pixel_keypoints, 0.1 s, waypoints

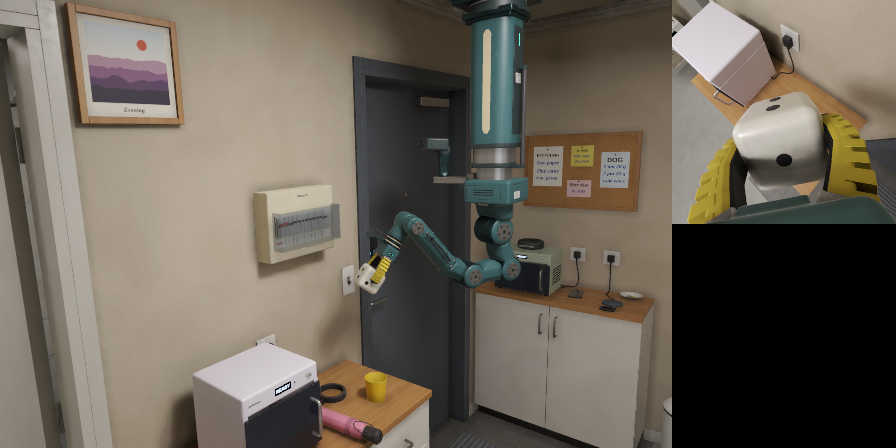R 119 189 1627, -55 84 1, -21 -15 96, 76. Base. Camera 902, -4 -99 -16

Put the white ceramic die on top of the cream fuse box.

R551517483529558492527550487 B500500500
